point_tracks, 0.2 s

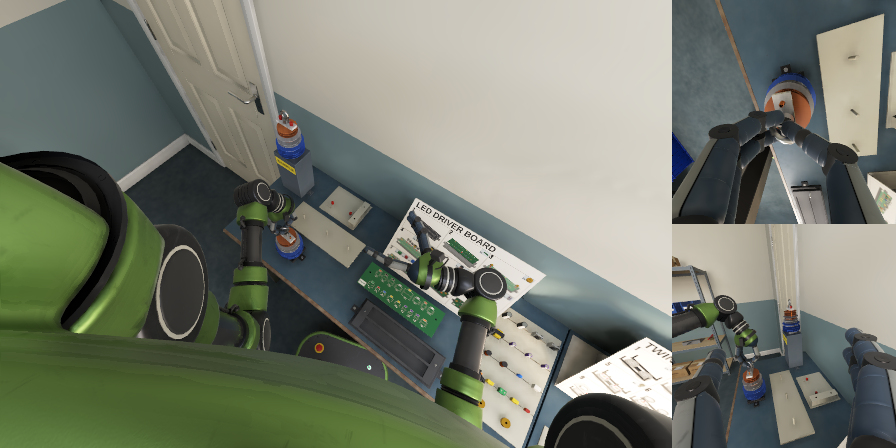R 140 26 693, -62 -69 36, 78 -55 29, 126, tips 0 -75 146, 12 74 147, -12 74 147. L -178 13 942, -9 52 85, 84 -41 35, 0, tips 0 6 143, 12 -8 145, -12 -9 146. Camera 1025, 0 -46 -89
0: (427.0, 269.7, 0.650)
1: (369.3, 250.5, 0.672)
2: (411.8, 217.3, 0.714)
3: (0.000, -0.075, 0.146)
4: (0.012, 0.074, 0.147)
5: (-0.012, 0.074, 0.147)
10: (279.7, 206.7, 0.840)
11: (285.0, 225.6, 0.946)
12: (279.7, 228.0, 0.939)
13: (0.000, 0.006, 0.143)
14: (0.012, -0.008, 0.145)
15: (-0.012, -0.009, 0.146)

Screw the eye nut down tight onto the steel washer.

0: (427.1, 269.7, 0.650)
1: (369.4, 250.4, 0.672)
2: (411.9, 217.3, 0.714)
10: (280.1, 207.5, 0.840)
11: (285.1, 225.7, 0.946)
12: (279.6, 227.9, 0.940)
13: (0.000, 0.007, 0.143)
14: (0.012, -0.009, 0.146)
15: (-0.012, -0.008, 0.145)
